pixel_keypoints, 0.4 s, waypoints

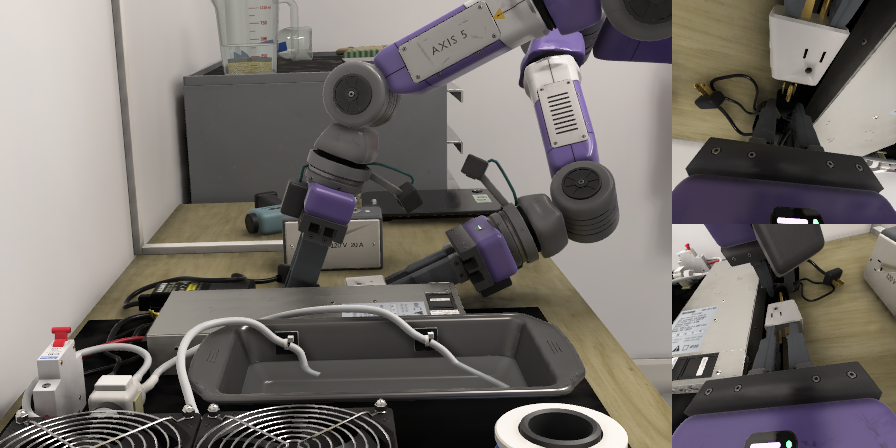R 72 72 998, -90 43 6, -4 -23 97, 16. L -42 71 994, -31 93 21, 5 23 -97, 24. Camera 1085, -3 -97 -24

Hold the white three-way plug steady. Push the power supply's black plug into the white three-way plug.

R660526501564600509561592493 L497445500465601512465592489
